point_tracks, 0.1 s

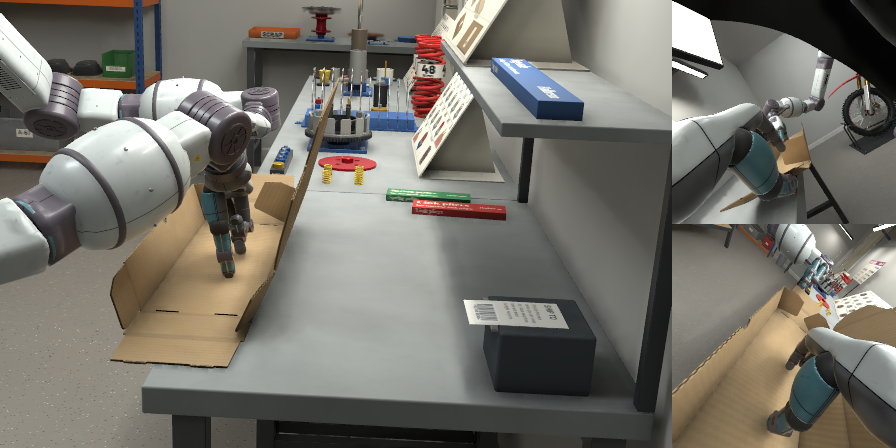R -161 47 1407, 9 95 28, 8 -29 95, 55, tips 19 4 153, 20 106 154, 9 54 91. L -203 -101 1721, -8 89 -45, 3 45 89, 27, tips 22 -25 153, 22 -90 155, 8 -54 93. Base. Camera 1221, 4 -96 -29
0: (222.8, 178.5, 1.373)
1: (227.7, 260.7, 1.371)
2: (236.9, 245.2, 1.443)
3: (0.019, 0.004, 0.153)
4: (0.020, 0.106, 0.154)
5: (0.009, 0.054, 0.091)
10: (237.1, 118.0, 1.775)
11: (230.6, 176.6, 1.742)
12: (227.3, 164.2, 1.700)
13: (0.022, -0.025, 0.153)
14: (0.022, -0.090, 0.155)
15: (0.008, -0.054, 0.093)
base: (0.000, 0.000, 0.000)

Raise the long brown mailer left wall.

0: (223.1, 188.6, 1.378)
1: (227.5, 270.1, 1.377)
2: (235.9, 255.1, 1.446)
3: (0.022, 0.008, 0.154)
4: (0.022, 0.107, 0.155)
10: (241.2, 104.9, 1.745)
11: (234.7, 164.2, 1.712)
12: (231.5, 151.6, 1.671)
13: (0.022, -0.026, 0.153)
14: (0.022, -0.089, 0.155)
15: (0.009, -0.054, 0.093)
base: (0.000, 0.000, -0.001)
